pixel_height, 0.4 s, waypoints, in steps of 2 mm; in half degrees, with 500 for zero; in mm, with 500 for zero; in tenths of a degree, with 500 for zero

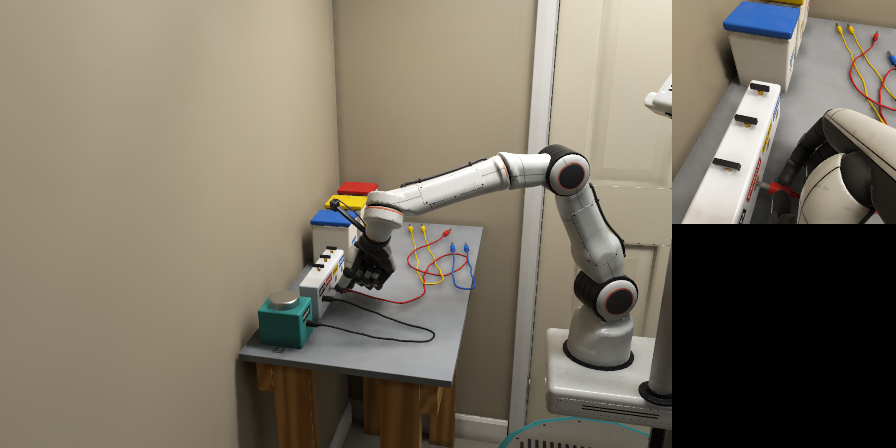R -14 738 1427, -51 85 -9, 36 31 88, 0, tips 24 48 155, 26 75 157, 9 64 89, -15 60 80, -31 59 72. Base. Camera 1624, -2 36 93, 100 4 0

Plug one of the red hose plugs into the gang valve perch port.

R336291443500500500500t506534480i507470477m500500500r500500500l501500500 B500500500
